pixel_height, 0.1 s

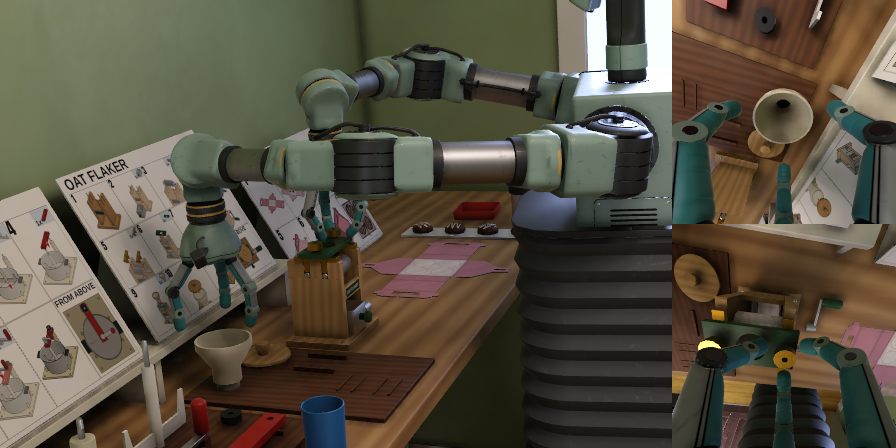R -46 486 1867, 0 100 0, 71 0 70, 42, tips 0 -29 146, 25 14 147, -25 15 147. L -229 536 1603, 0 100 0, -90 0 -44, 106, tips 0 62 147, 53 -31 147, -52 -30 147. Base. Camera 670, -2 25 97, 100 9 0

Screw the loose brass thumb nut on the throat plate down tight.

R333229183500428500499t500499500i500500500m500500500 L217312134500500500501t500500500i500500500m500500500 B500500500
